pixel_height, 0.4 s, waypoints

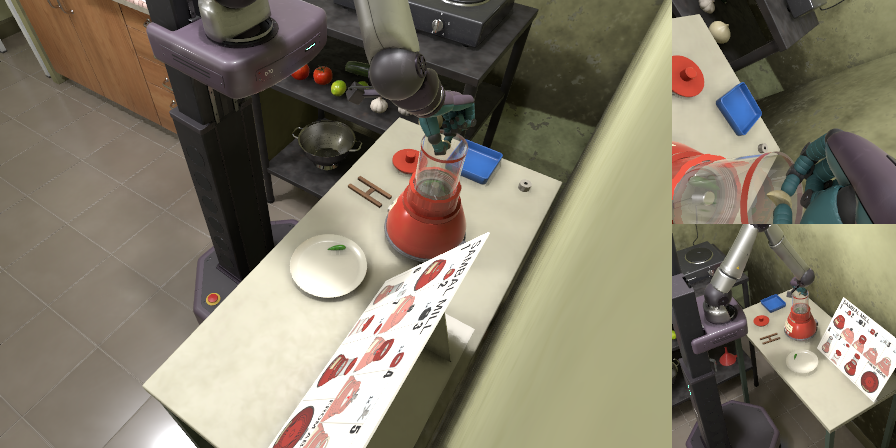R 205 551 642, 37 91 -20, 48 0 88, 1, tips 17 35 106, 18 57 108, 6 43 67, -10 41 60, -22 40 54. Base. Camera 803, 0 77 64, 100 0 0

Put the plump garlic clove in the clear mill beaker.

R448147253500500500508t500495500i499505500m500500500r500500500l500500500 B500500500
